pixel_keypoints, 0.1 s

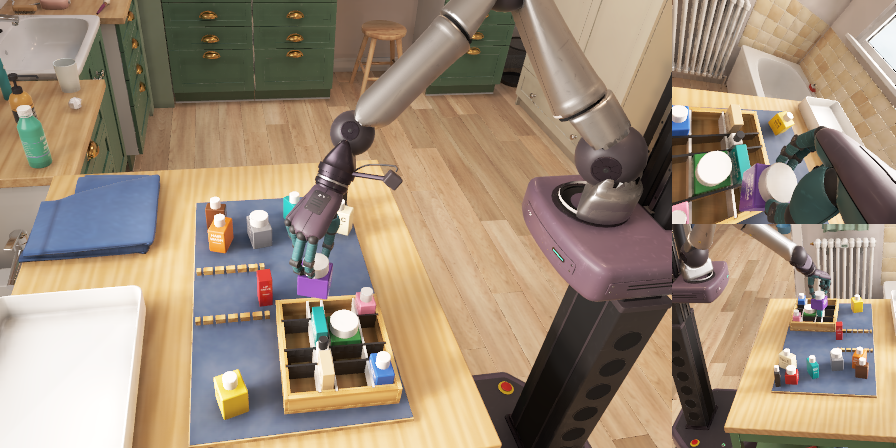R -35 67 1012, -6 78 63, -56 50 -67, 40, tips 15 19 124, 23 74 125, 6 75 125, -10 43 56, -22 42 51. Base. Camera 872, 6 -78 -63

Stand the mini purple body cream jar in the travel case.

R501514445503582446492607451t501519496i499491499m500491498r500500500l501499501 B500500500
